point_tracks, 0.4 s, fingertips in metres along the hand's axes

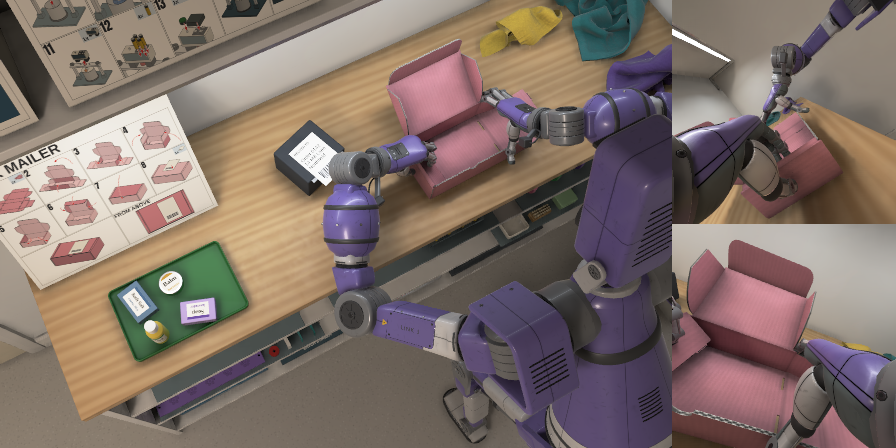R 364 -212 1506, -26 38 89, -36 -89 28, 96, tips 15 -36 106, 21 130 107, 4 131 108, -12 131 104. L 189 -132 1462, 35 14 93, -80 57 22, 28, tips 15 -25 125, 24 -68 126, 6 -68 125, -10 -40 66. Base. Camera 1367, 1 -36 -93
0: (518.0, 103.5, 1.399)
1: (502.6, 153.2, 1.489)
2: (481.2, 110.7, 1.522)
3 thumb: (0.015, -0.036, 0.106)
4 index: (0.021, 0.130, 0.107)
5 middle: (0.004, 0.131, 0.108)
6 ring: (-0.012, 0.131, 0.104)
10: (405.4, 151.7, 1.351)
11: (410.1, 170.8, 1.467)
12: (427.5, 158.4, 1.456)
13 thumb: (0.015, -0.025, 0.125)
14 index: (0.024, -0.068, 0.126)
15 middle: (0.006, -0.068, 0.125)
16 ring: (-0.010, -0.040, 0.066)
base: (0.000, 0.000, 0.000)

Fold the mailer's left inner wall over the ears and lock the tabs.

0: (517.1, 104.4, 1.404)
1: (502.0, 153.8, 1.495)
2: (480.6, 111.5, 1.527)
3 thumb: (0.014, -0.030, 0.110)
4 index: (0.020, 0.120, 0.112)
6 ring: (-0.012, 0.130, 0.105)
10: (406.4, 151.9, 1.355)
11: (410.1, 171.2, 1.471)
12: (426.9, 159.5, 1.462)
13 thumb: (0.015, -0.026, 0.124)
14 index: (0.024, -0.067, 0.125)
15 middle: (0.006, -0.067, 0.125)
